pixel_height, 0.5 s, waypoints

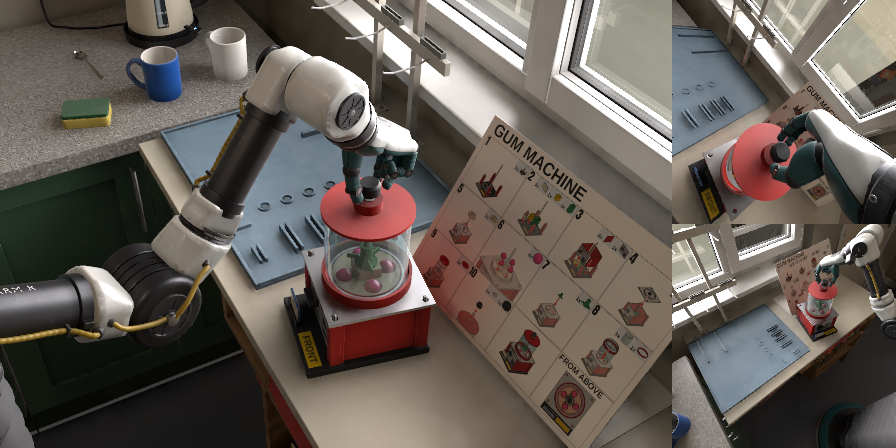R 48 687 856, -2 100 1, 67 1 74, 36, tips 15 22 124, 24 72 126, 6 72 125, -10 40 65, -21 39 59. Base. Camera 969, 0 66 75, 100 0 0

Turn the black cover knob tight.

R370183284502420500499t500500500i500500500m500500500r500500501l501500501 B500500500
